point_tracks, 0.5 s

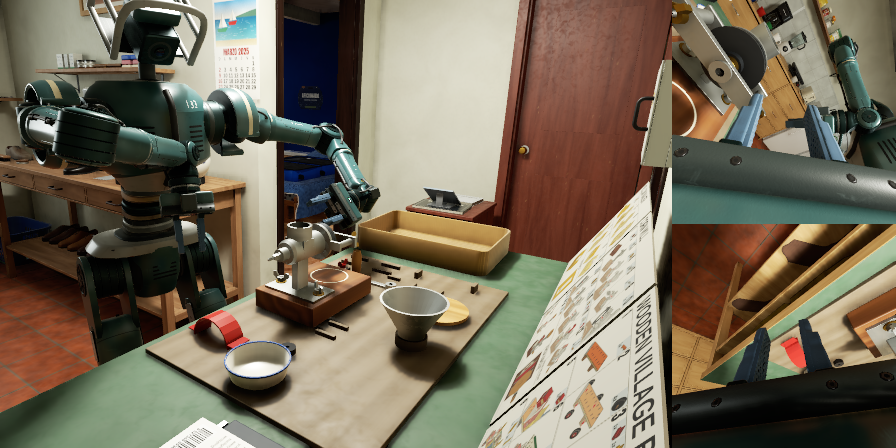R -319 52 990, 13 99 -6, 90 -9 42, 33. L -43 -27 1065, -58 20 -79, -51 -85 16, 46. Base. Camera 450, 3 -96 -27
0: (185.0, 193.0, 0.998)
1: (178.2, 247.8, 0.979)
2: (203.1, 245.1, 1.002)
10: (345.7, 203.2, 1.159)
11: (310.2, 200.0, 1.070)
12: (324.1, 223.5, 1.059)
base: (0.000, 0.000, 0.000)

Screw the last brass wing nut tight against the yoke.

0: (184.9, 193.0, 0.998)
1: (178.1, 247.7, 0.979)
2: (202.9, 245.1, 1.002)
10: (335.5, 208.1, 1.181)
11: (299.3, 205.8, 1.094)
12: (313.9, 227.8, 1.080)
